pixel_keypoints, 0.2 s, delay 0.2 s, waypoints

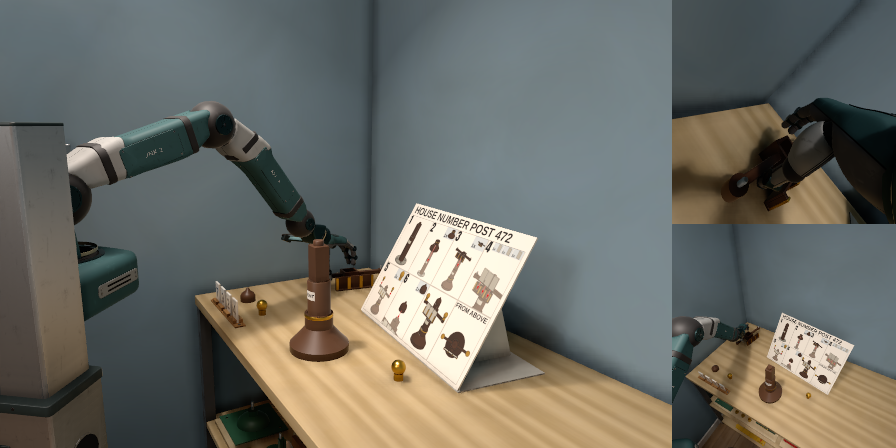R 11 129 1463, 21 89 40, 63 -44 64, 81, tips 15 -1 124, 21 94 125, 4 94 126. Base. Camera 1278, 0 -98 -19

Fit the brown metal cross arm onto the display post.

R489507521486574520510547521t501500500i500501500m500500500 B500500500
